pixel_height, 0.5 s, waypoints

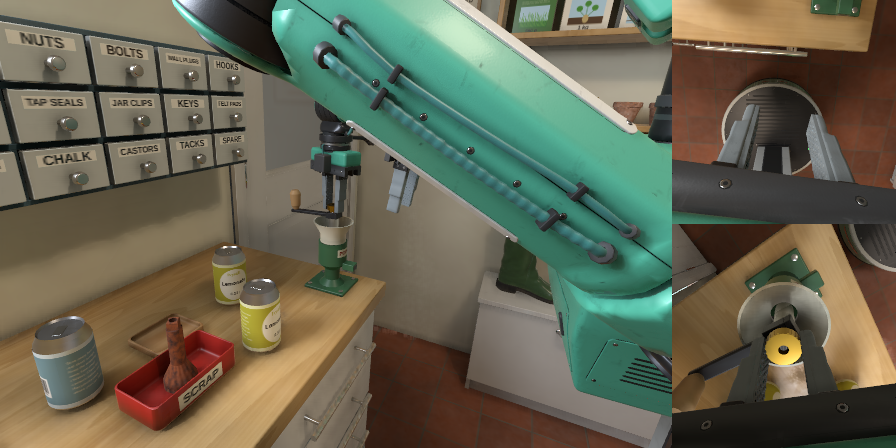R 0 217 757, -1 100 0, 66 0 -75, 28. L 116 162 598, -13 99 8, 55 0 84, 42. Camera 412, 1 33 95, 100 -3 0

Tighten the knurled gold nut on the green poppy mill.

R334204195499630499472 L400200251
